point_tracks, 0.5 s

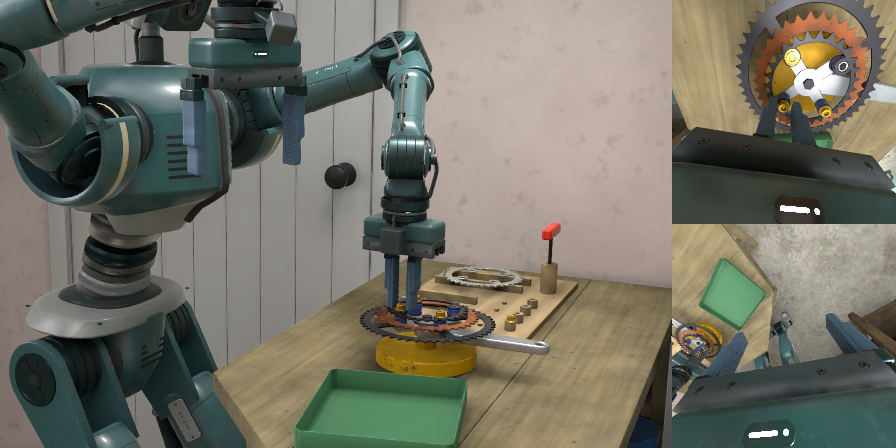R -93 -68 1003, -1 98 21, -75 13 -65, 110. L 96 111 1420, -2 98 20, 87 11 -48, 19. Base. Camera 1339, 1 -98 -20
0: (244.8, 38.4, 0.978)
1: (294.0, 151.8, 1.045)
2: (192.3, 162.2, 0.960)
10: (403.5, 218.4, 1.396)
11: (413.2, 300.9, 1.411)
12: (388.9, 296.8, 1.430)
base: (0.000, 0.000, 0.000)

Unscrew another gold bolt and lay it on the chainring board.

0: (245.0, 38.4, 0.978)
1: (294.1, 151.8, 1.045)
2: (192.5, 162.1, 0.960)
10: (403.5, 218.2, 1.396)
11: (403.3, 302.5, 1.401)
12: (398.5, 295.0, 1.439)
